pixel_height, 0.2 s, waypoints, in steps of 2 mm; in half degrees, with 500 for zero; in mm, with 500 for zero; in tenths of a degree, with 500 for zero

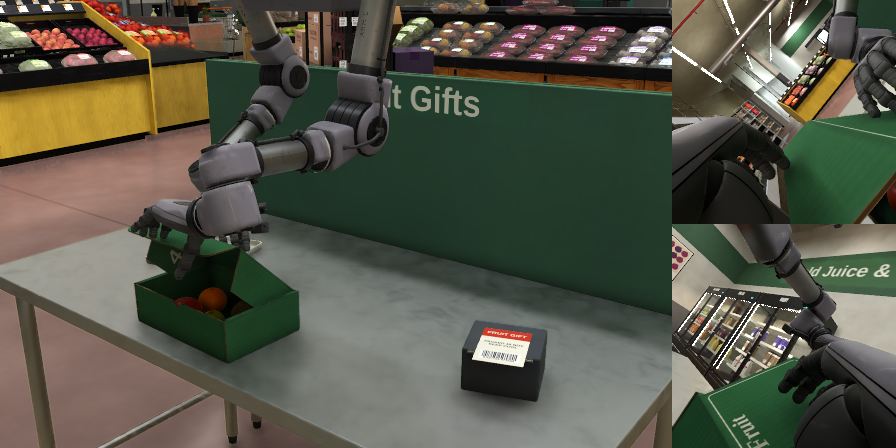R -191 504 1364, 21 70 -68, 7 -71 -70, 80, tips 15 -1 124, 25 94 125, 5 95 125, -15 95 121, -38 96 106. L -290 430 1194, -48 84 27, 47 50 -72, 80, tips 15 1 124, 25 -94 126, 5 -95 125, -15 -95 122, -37 -92 108. Base. Camera 1423, -1 31 95, 100 2 0

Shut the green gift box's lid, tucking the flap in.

R242262453500499500499t500500500i500500500m500500500r500500500l500499501 L171272476500500500499t500499500i499500500m500501500r500500500l500497499 B500500500
